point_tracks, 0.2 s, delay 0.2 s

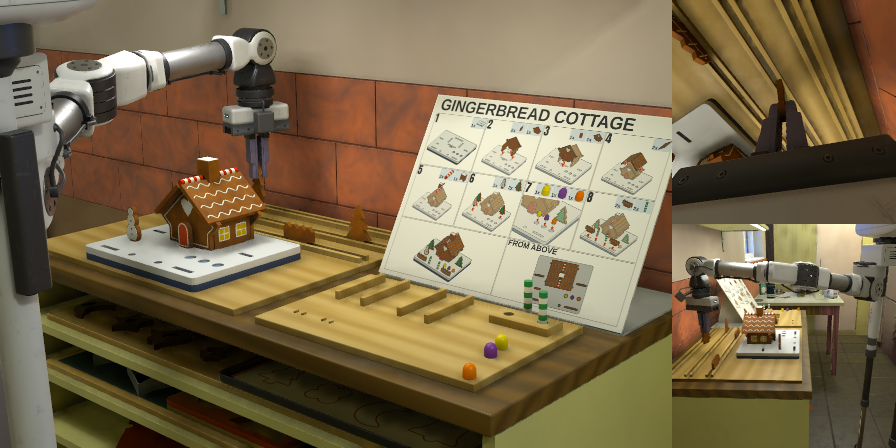R -141 -96 1948, 2 97 26, 88 -14 45, 7. Base. Camera 1360, -2 -97 -26
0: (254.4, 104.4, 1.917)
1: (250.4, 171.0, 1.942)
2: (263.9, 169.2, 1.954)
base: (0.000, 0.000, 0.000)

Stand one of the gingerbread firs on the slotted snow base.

0: (228.4, 90.9, 1.875)
1: (226.4, 158.2, 1.908)
2: (237.2, 158.4, 1.904)
